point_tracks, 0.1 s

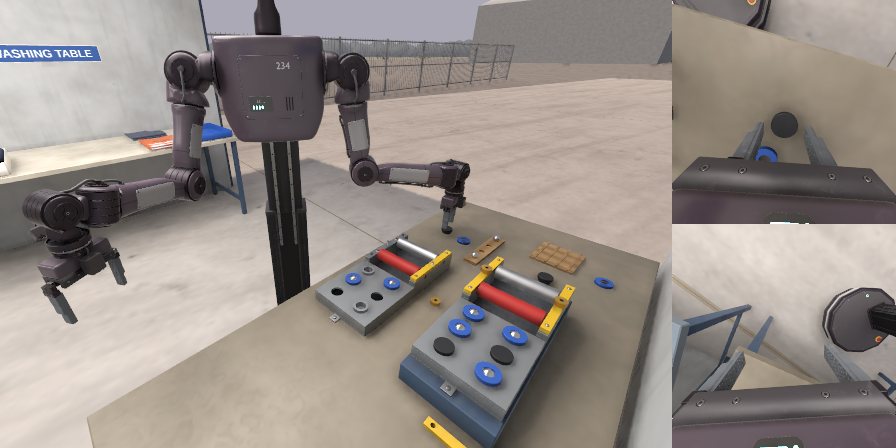R -511 157 662, 1 88 48, 24 -47 85, 110. L 436 -7 1205, 1 88 48, 61 -38 70, 55. Base. Camera 619, 0 -88 -48
0: (73.3, 249.4, 0.605)
1: (66.6, 318.4, 0.607)
2: (121.6, 277.5, 0.717)
10: (452.3, 192.8, 1.147)
11: (450.3, 217.8, 1.231)
12: (443.4, 225.0, 1.178)
base: (0.000, 0.000, 0.000)

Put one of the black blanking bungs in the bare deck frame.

0: (73.3, 249.3, 0.605)
1: (66.7, 318.3, 0.607)
2: (121.6, 277.5, 0.717)
10: (452.1, 194.2, 1.150)
11: (450.1, 219.0, 1.233)
12: (443.2, 226.3, 1.181)
